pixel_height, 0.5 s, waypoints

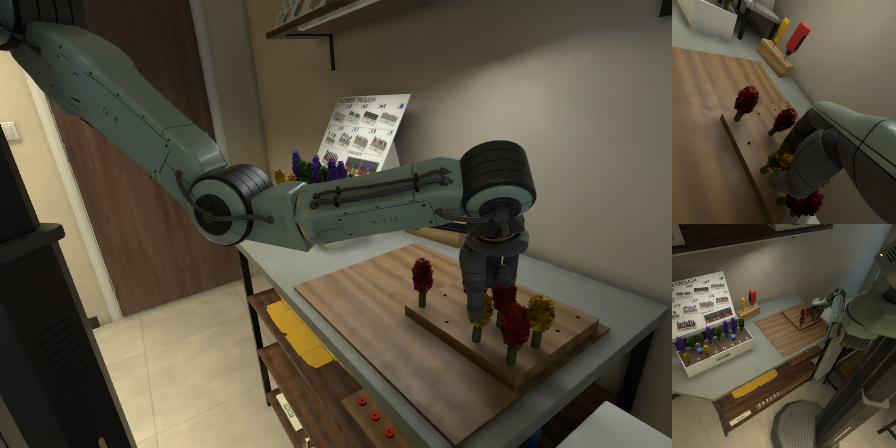R 206 337 492, 0 100 0, 48 0 88, 21, tips 19 27 149, 21 82 150, 8 53 85, -13 48 75. Base. Camera 446, -3 35 93, 100 8 0

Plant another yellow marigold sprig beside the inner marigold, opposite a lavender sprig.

R479286136500500499485t501512497i501487497m500500493r500502494 B500500500
